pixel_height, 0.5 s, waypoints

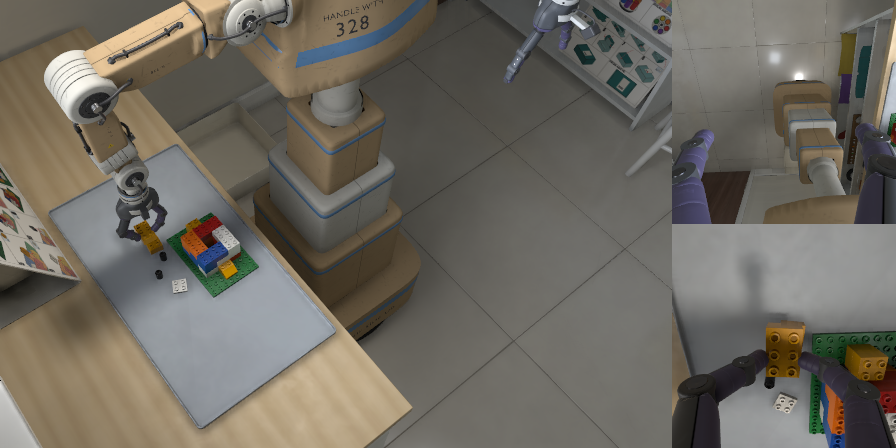R -346 1374 853, 0 100 0, 81 0 59, 25, tips 0 -22 145, 0 20 145. L 428 920 974, 0 100 0, -78 0 -62, 126, tips 0 75 146, 0 -74 147. Base. Camera 1458, 5 84 54, 100 -6 0

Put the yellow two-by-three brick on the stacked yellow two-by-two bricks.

R190212100500492499485t500529486i500459476 L537058538500500500500 B500500500
